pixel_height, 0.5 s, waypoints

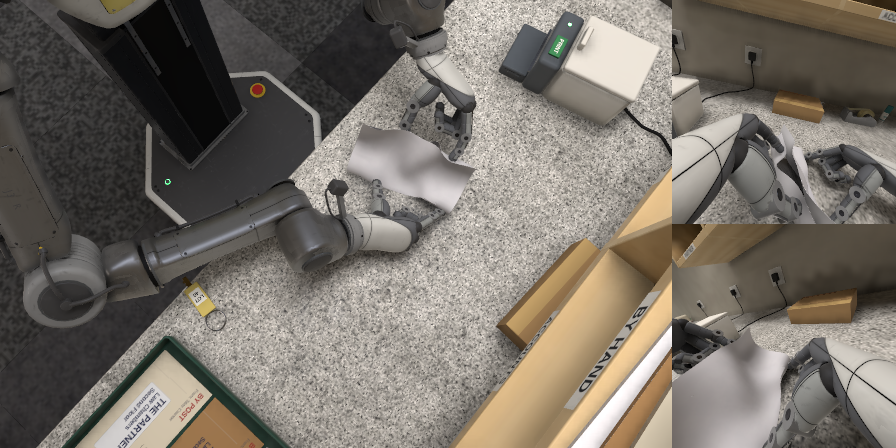R 122 931 264, 34 62 71, 89 4 -46, 74, tips 9 -10 133, 16 112 134, 7 47 80, -11 44 72. L 152 867 340, -28 71 -65, -93 -3 37, 47, tips 12 -7 134, 16 -94 135, 7 -47 80, -11 -44 71. Camera 953, -1 97 23, 100 1 0

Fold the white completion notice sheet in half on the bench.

R407199021506500498499t500500500i500500500m500500500r500500499 L422159100502500500499t500499500i500500500m500500500r500500499
